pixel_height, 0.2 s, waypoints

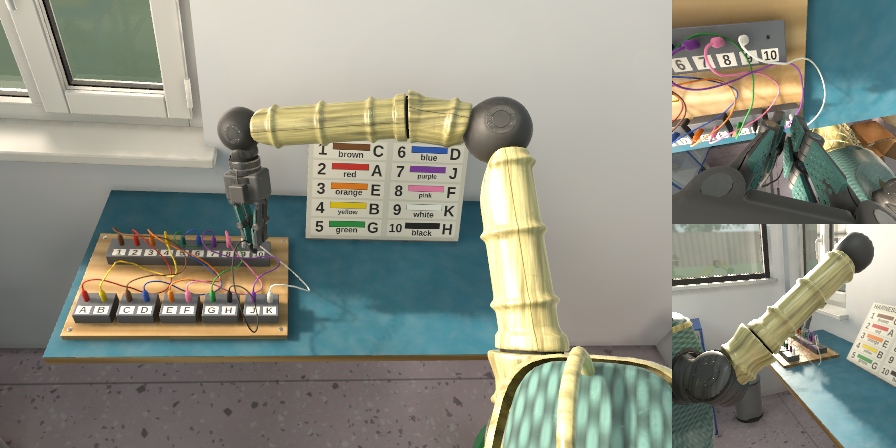R -102 756 735, 15 93 -34, 93 -25 -28, 11. Base. Camera 931, 7 69 72, 100 -10 0

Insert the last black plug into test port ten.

R257223155487486513489 B500500500
